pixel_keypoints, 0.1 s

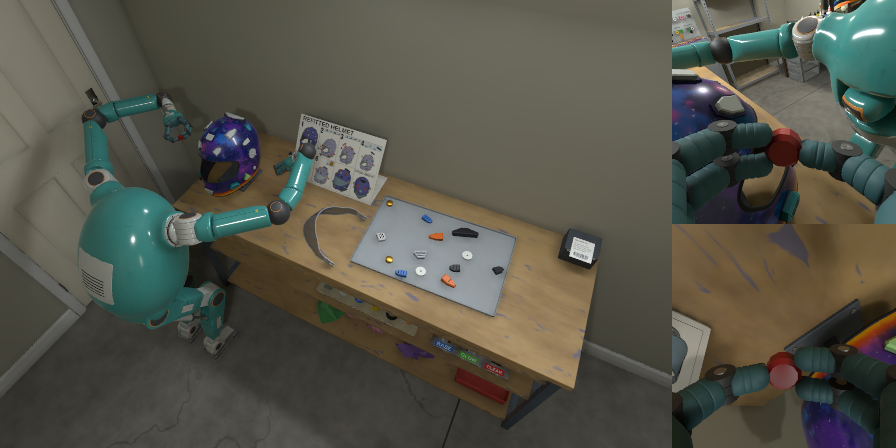R -240 -239 1857, -53 23 82, -79 22 -57, 16, tips 0 -18 130, 12 15 131, -12 15 131. L -664 -367 1768, 46 82 -34, -87 49 -2, 16, tips 0 18 129, 12 -16 131, -12 -15 130. Base. Camera 2211, -5 -62 -79

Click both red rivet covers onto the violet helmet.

R458415504444420496440422499t500513493i500487493m500487493 L342351530351375521355372524t500489496i500513492m500512492 B500500500
